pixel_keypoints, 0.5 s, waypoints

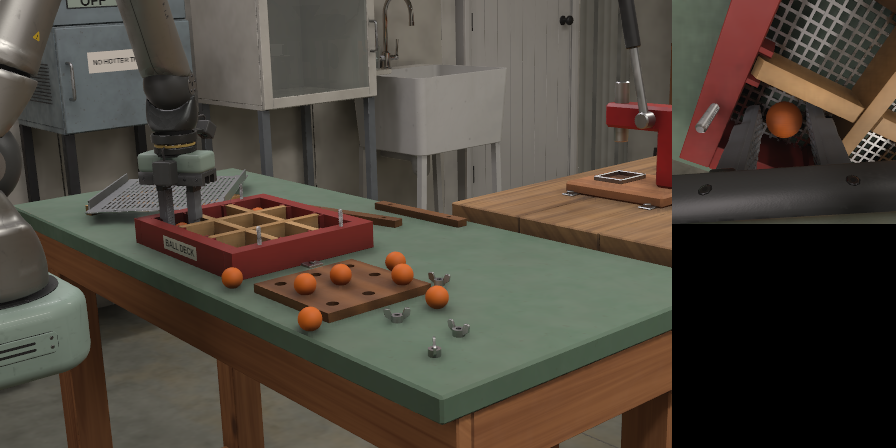R -239 8 1462, 5 97 24, 93 4 -36, 35. Base. Camera 369, -5 -97 -24

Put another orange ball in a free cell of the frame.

R339375497330489498363491496 B500500500
